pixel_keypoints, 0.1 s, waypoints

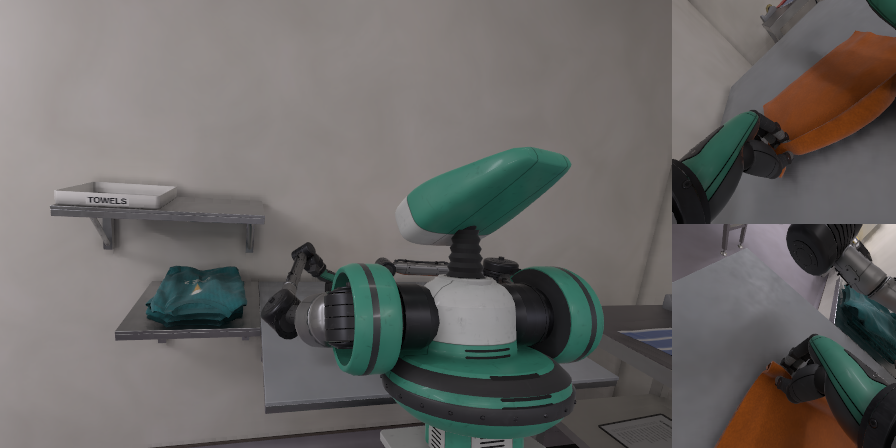R 47 326 1049, 3 98 20, -98 7 -21, 2, tips 15 40 123, 19 58 125, 4 57 125, -13 53 122, -28 54 110. L 4 281 1256, 3 98 22, -97 7 -21, 2, tips 17 -42 122, 22 -59 125, 4 -57 125, -13 -53 122, -28 -55 109. Base. Camera 1354, 9 -98 -19

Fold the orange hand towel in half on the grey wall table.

R516602497520660497516662498t504527487i501481493m501491496r500498499l500500500 L501565498500615499503614497t503473487i498519492m501509496r500501500 B500500500
